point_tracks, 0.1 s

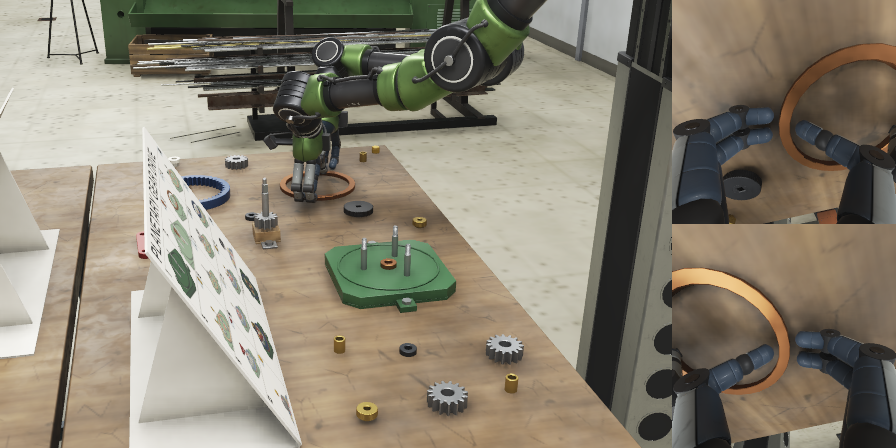R -23 -110 1768, -1 94 35, 20 -34 92, 21, tips 0 -19 129, 12 20 130, -12 20 130. L -51 -53 1641, 1 89 45, 20 -44 87, 21, tips 0 20 129, 12 -18 130, -12 -18 130. Base. Camera 622, 0 -91 -41
0: (324.6, 115.4, 1.726)
1: (322.2, 173.9, 1.749)
2: (326.4, 168.2, 1.787)
3: (0.000, -0.019, 0.129)
4: (0.012, 0.020, 0.130)
5: (-0.012, 0.020, 0.130)
10: (307.4, 138.4, 1.587)
11: (311.4, 191.4, 1.659)
12: (306.6, 200.2, 1.623)
13: (0.000, 0.020, 0.129)
14: (0.012, -0.018, 0.130)
15: (-0.012, -0.018, 0.130)
base: (0.000, 0.000, 0.000)

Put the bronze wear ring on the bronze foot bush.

0: (324.7, 119.2, 1.729)
1: (322.2, 177.5, 1.752)
2: (326.3, 171.8, 1.791)
3: (0.000, -0.020, 0.130)
4: (0.012, 0.019, 0.131)
5: (-0.012, 0.019, 0.130)
10: (307.4, 142.3, 1.590)
11: (311.3, 195.0, 1.662)
12: (306.4, 203.9, 1.626)
14: (0.012, -0.019, 0.130)
15: (-0.012, -0.019, 0.130)
